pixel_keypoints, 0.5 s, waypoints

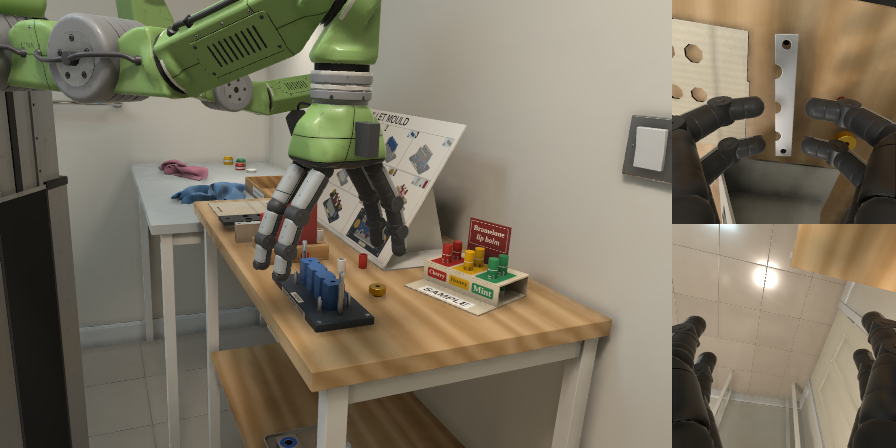R -2 27 571, -4 96 27, 81 -13 58, 126, tips 18 -74 147, 18 74 147, -18 74 147, -18 -74 147. L -34 -110 1498, -4 96 26, 87 -9 49, 30, tips 18 23 131, 18 -23 131, -18 -23 131, -18 23 131. Base. Camera 346, 4 -96 -26

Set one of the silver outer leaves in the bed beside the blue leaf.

R502363500436555500550522500i500500500m500500500 L488384505492449503480451507t500494500i500505500m500505500r500495500 B500500500
